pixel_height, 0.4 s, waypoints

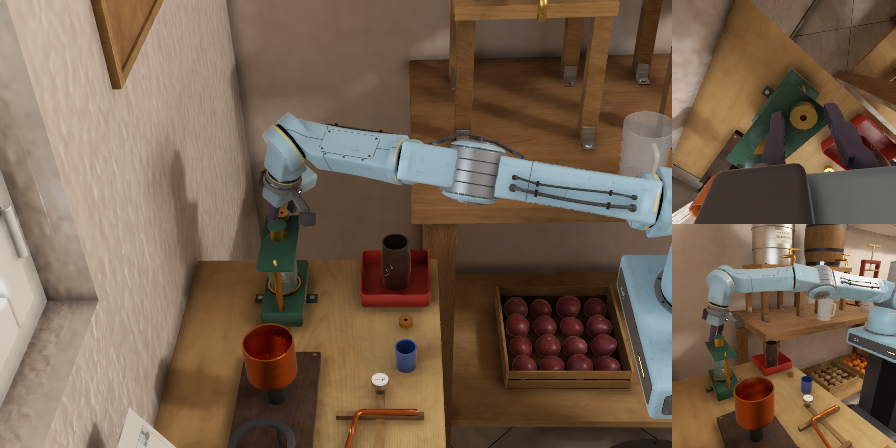R -179 1053 1351, -25 96 14, 68 7 73, 40. Camera 1224, -4 62 78, 100 6 0

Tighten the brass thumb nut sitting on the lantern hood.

R280217168508418490501
